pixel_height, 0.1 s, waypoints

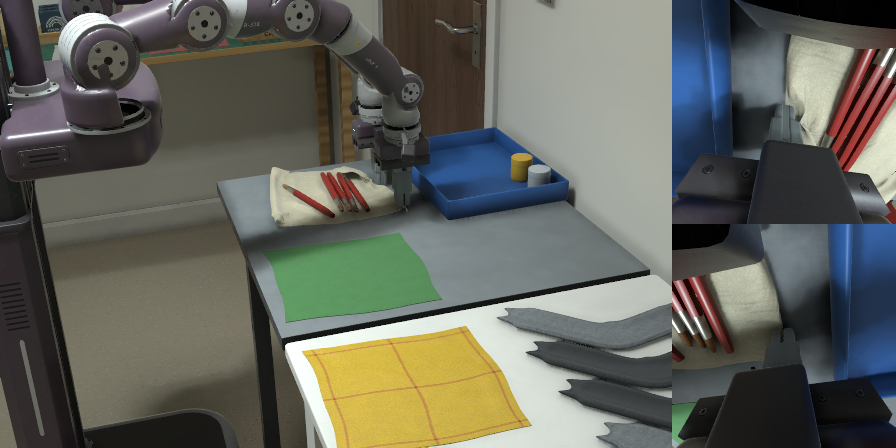R 92 747 1656, -1 100 3, 97 0 26, 2. L 55 752 1771, 2 100 -9, -97 0 -25, 0. Base. Camera 766, -2 43 90, 100 5 0

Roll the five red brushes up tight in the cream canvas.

R401197019500501500499 L382177013499500499501 B500500500
